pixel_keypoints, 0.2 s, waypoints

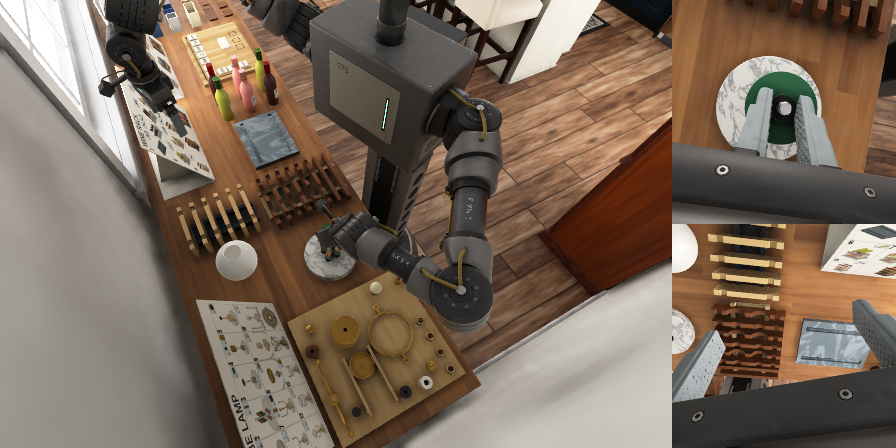R -428 -268 905, 0 49 87, -72 -60 34, 110. L -17 20 1015, -24 -1 97, 89 -40 21, 21. Base. Camera 1079, 0 -49 -87

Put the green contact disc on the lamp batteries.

R311284500 L504519527497514522491518526
